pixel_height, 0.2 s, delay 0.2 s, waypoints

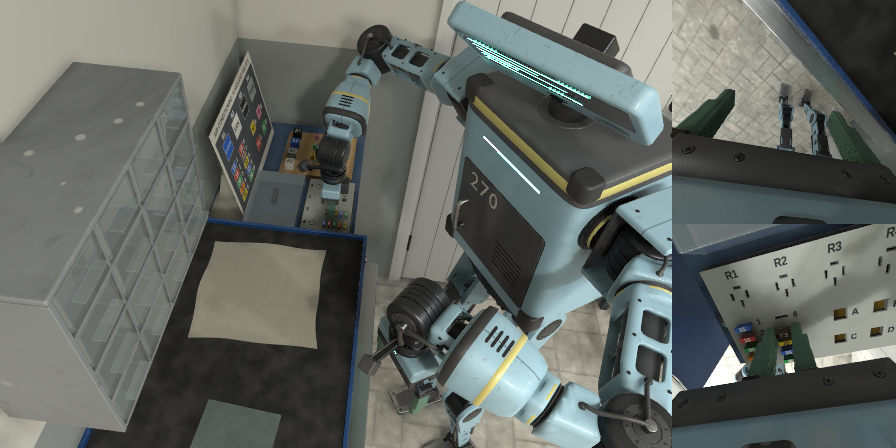R 37 1057 1045, 1 100 0, 11 0 99, 18. L 149 847 434, 0 100 0, -41 0 91, 110. Base. Camera 1098, 3 73 68, 100 -5 0

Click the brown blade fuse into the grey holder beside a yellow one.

R330210033500499500482 L398375251 B500500500
